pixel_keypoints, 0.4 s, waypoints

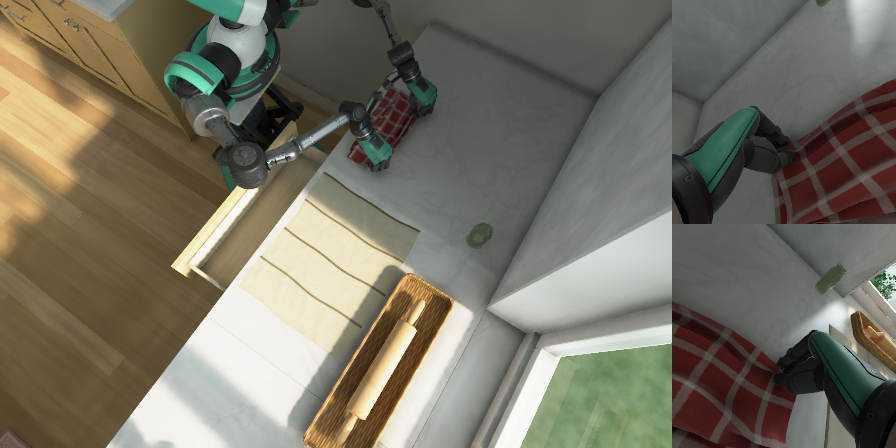R 136 -199 1307, -1 34 94, 79 58 -20, 0, tips 15 37 125, 22 53 126, 3 52 126, -12 47 122, -27 49 109. L 273 -367 1369, 2 37 93, -83 -51 22, 0, tips 14 -35 125, 21 -49 125, 4 -51 126, -13 -47 122, -28 -50 109. Base. Camera 2082, -2 -36 -93

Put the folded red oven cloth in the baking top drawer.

R546374495540402495542405497t502522492i497486495m501494497r500500500l500500500 L587295496578329497583333497t503477492i499508496m501506498r500500500l500500500 B500500500
